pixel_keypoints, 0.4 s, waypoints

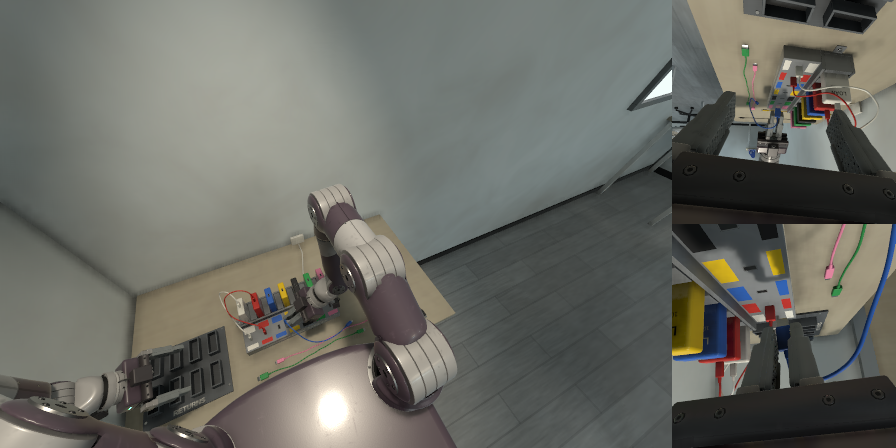R -148 310 798, -68 65 34, 41 72 -57, 15. L -398 372 633, 55 18 82, -46 -75 48, 94. Base. Camera 914, 0 -66 -75

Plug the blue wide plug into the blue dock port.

R467613548445639540446647550 L286740500341683500348751500 B500500500
